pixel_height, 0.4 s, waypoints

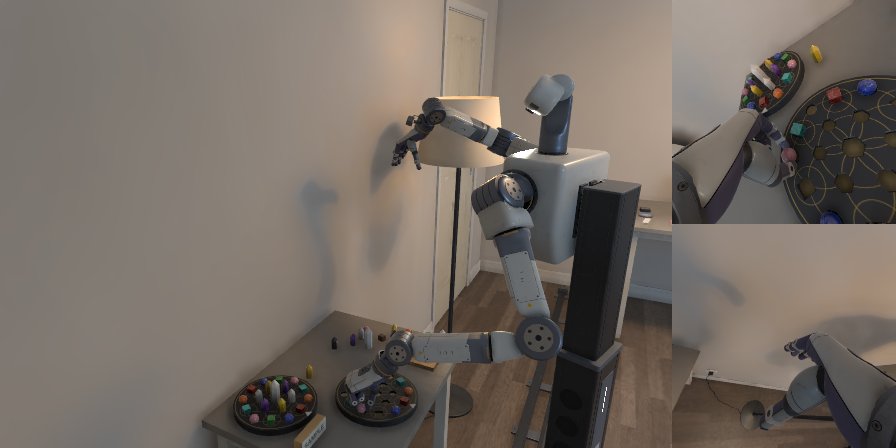R 251 314 1724, 0 100 0, -66 0 75, 96, tips 15 -12 123, 21 106 124, 4 106 125, -13 107 122, -28 104 102. L 49 845 1072, 0 100 0, 98 0 -20, 10, tips 15 -29 124, 15 -62 125, 7 -45 65, -10 -42 58, -22 -41 53. Camera 886, -1 30 95, 100 2 0

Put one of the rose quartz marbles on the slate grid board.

R405164572 L360406034500500500490t501492498i501506498m500500499r500500499l500500499
